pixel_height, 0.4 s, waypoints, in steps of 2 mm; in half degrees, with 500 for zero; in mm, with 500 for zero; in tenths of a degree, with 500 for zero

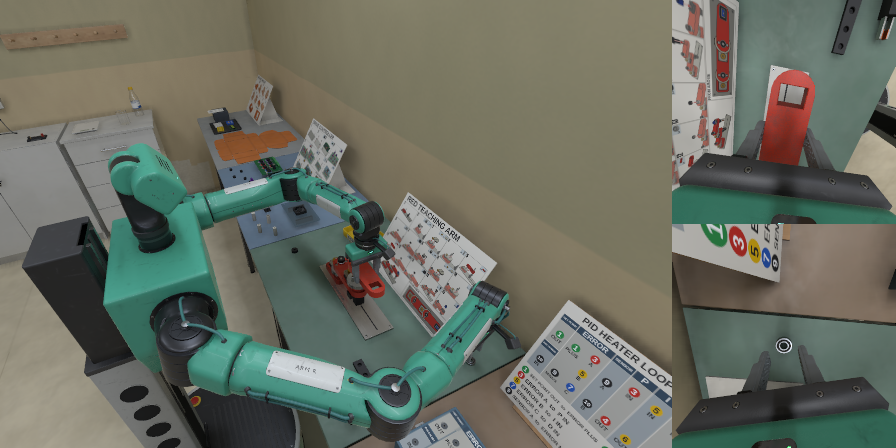R 338 867 592, 0 100 0, -77 0 -64, 41. L 57 734 768, 0 100 1, -91 0 -42, 54. Base. Camera 1713, -3 58 81, 100 4 0

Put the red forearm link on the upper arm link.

R472351423500500500500 L365276485500500500490 B500500500
